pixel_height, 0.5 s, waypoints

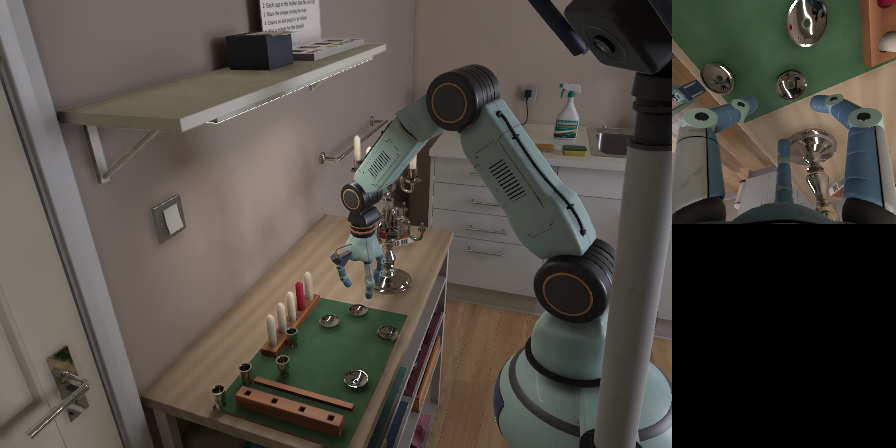R 43 677 1047, 1 100 2, -21 -2 98, 67, tips 0 -42 147, 36 21 146, -36 21 146. Base. Camera 775, -2 43 90, 100 4 0

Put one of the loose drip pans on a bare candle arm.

R357302045497500501500t500500499i500500500m500501500 B500500500
